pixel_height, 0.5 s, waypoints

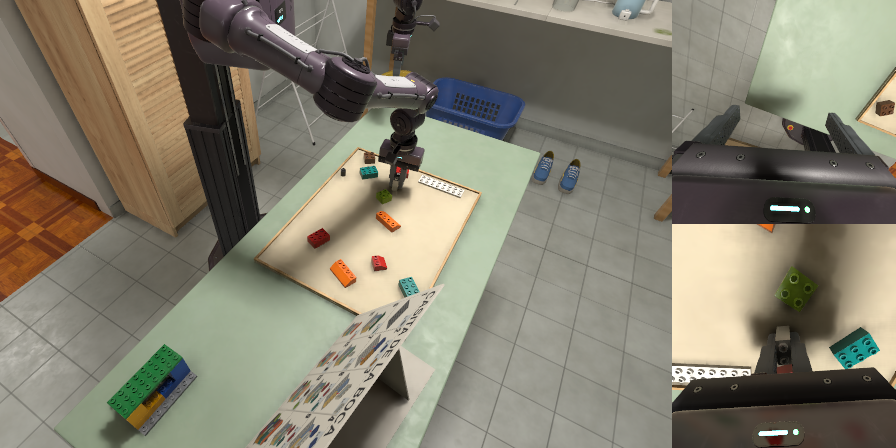R 181 767 864, -1 100 0, -93 0 38, 15. L 204 618 1229, 0 100 0, -22 0 -97, 110. Base. Camera 795, 1 74 68, 100 -1 0

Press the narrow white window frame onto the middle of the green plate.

R385179073500501500485 L397069177 B500500500
